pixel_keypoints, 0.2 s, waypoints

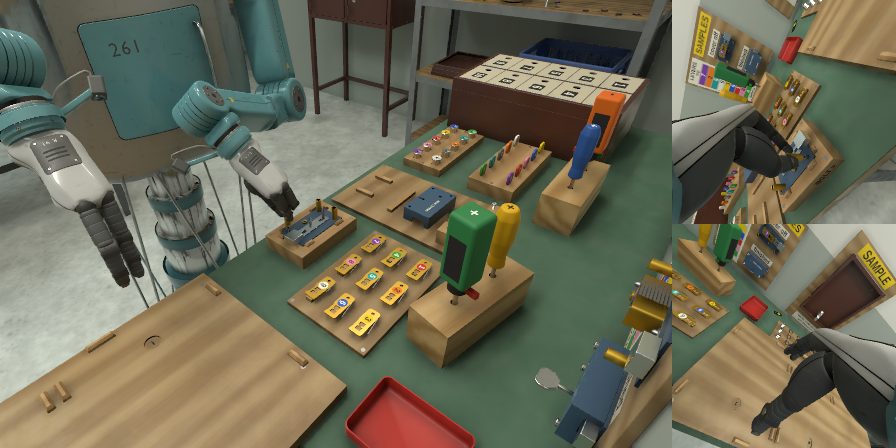R -264 25 490, 3 79 61, 67 44 -60, 96, tips 15 -12 123, 21 106 124, 4 106 125. L -92 -20 748, 29 59 75, -74 -36 57, 0, tips 15 -35 125, 16 -56 126, 6 -44 67. Base. Camera 1317, -3 -79 -61

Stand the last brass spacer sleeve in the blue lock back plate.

R234396500 L420418506444483506453490502t500495499i501505498m500500500 B500500500
